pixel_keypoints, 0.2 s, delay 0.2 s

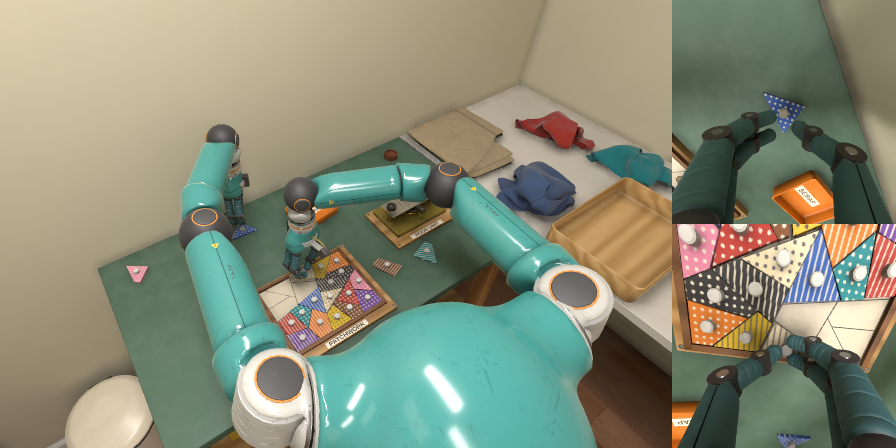R -77 107 1045, -2 71 70, -68 50 -53, 4, tips 0 -10 144, 12 11 146, -12 10 146. L -257 -23 1145, 1 72 69, -6 -69 72, 16, tips 0 17 146, 12 -16 146, -12 -16 146. Base. Camera 882, -1 -68 -73

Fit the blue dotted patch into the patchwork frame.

R466514504470562502465568506t500505498i500497499m500495498 L397446520t500500500i500500500m500501500 B500500500
